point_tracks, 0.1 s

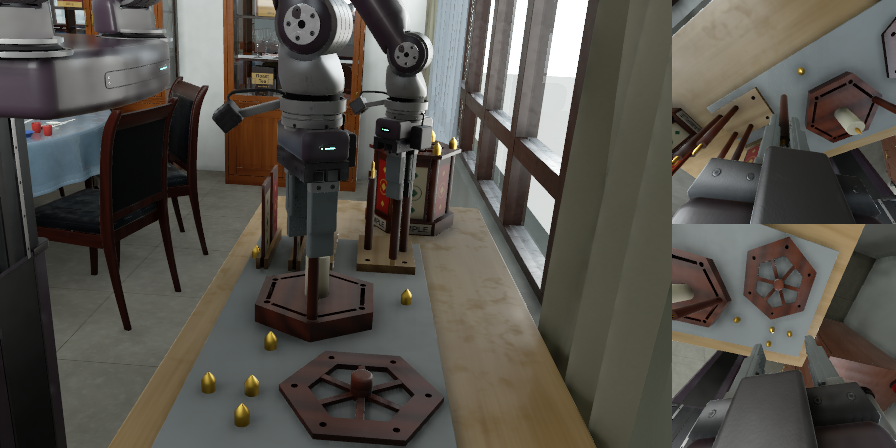R -30 12 689, -4 95 32, 37 31 -87, 58. L 106 -57 1047, -5 94 33, -68 21 -70, 15. Base. Camera 471, 4 -94 -32
0: (311.0, 126.2, 0.650)
1: (297.2, 222.8, 0.723)
2: (320.7, 246.0, 0.655)
10: (403.9, 118.1, 1.008)
11: (391.6, 190.9, 1.035)
12: (404.3, 187.4, 1.060)
base: (0.000, 0.000, 0.000)

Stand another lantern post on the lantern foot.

0: (310.9, 126.1, 0.650)
1: (297.2, 222.7, 0.723)
2: (320.6, 245.9, 0.655)
10: (395.1, 121.0, 0.962)
11: (384.0, 196.8, 0.991)
12: (394.5, 193.9, 1.010)
